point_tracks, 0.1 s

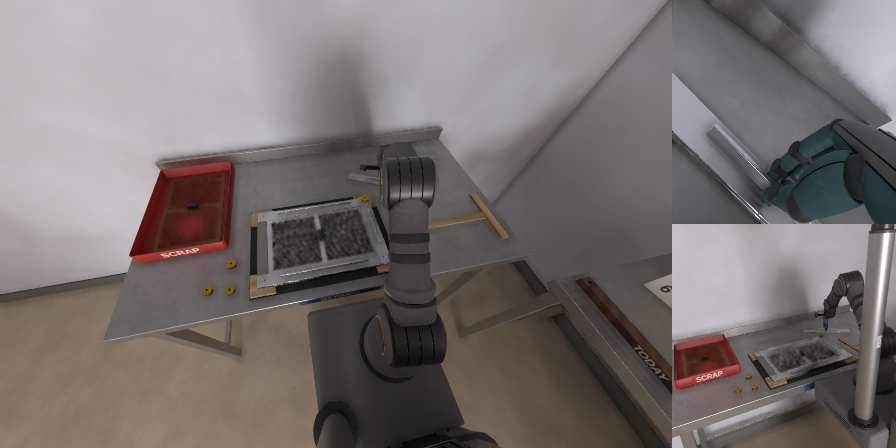R 179 -173 879, 0 58 82, 30 -78 55, 0, tips 13 35 104, 20 45 105, 5 45 105. Base. Head -12 54. Camera 629, 0 -58 -81
0: (386.4, 153.6, 0.781)
1: (380.1, 180.7, 0.874)
2: (381.1, 177.3, 0.885)
3: (0.013, 0.035, 0.104)
4: (0.020, 0.045, 0.105)
5: (0.005, 0.045, 0.105)
base: (0.000, 0.000, 0.000)
head: (-0.202, 0.950)

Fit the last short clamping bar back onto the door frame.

0: (386.4, 152.9, 0.780)
1: (380.1, 180.1, 0.872)
2: (381.1, 176.7, 0.883)
3: (0.020, 0.075, 0.074)
4: (0.014, 0.022, 0.092)
5: (0.003, 0.025, 0.091)
head: (-0.203, 0.949)
